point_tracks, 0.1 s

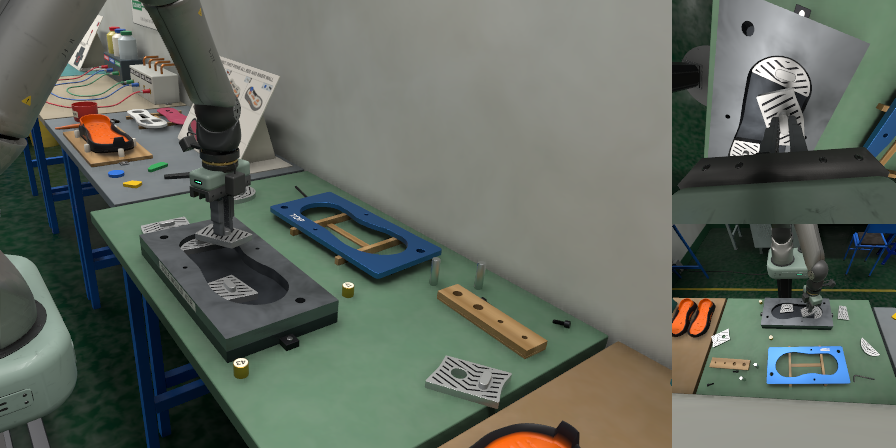R -212 5 1046, -4 91 42, 53 -33 78, 12. Base. Camera 538, 4 -91 -42
0: (219.4, 165.2, 0.996)
1: (216.2, 228.8, 1.033)
2: (228.0, 223.0, 1.058)
base: (0.000, 0.000, 0.000)

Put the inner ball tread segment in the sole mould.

0: (238.4, 176.1, 0.949)
1: (235.8, 240.7, 0.993)
2: (244.9, 237.4, 1.006)
